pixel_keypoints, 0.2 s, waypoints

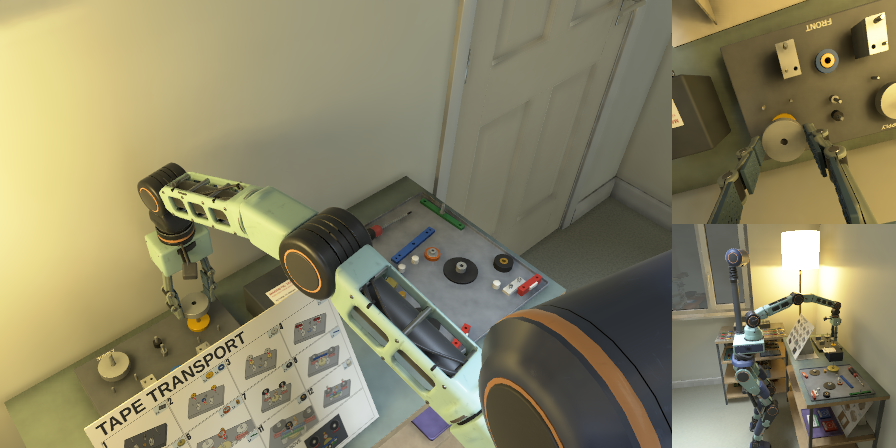R -272 144 1212, 0 71 70, -78 44 -45, 55. Base. Camera 1056, 0 -72 -70

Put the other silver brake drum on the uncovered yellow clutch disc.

R348555507374604506342631508
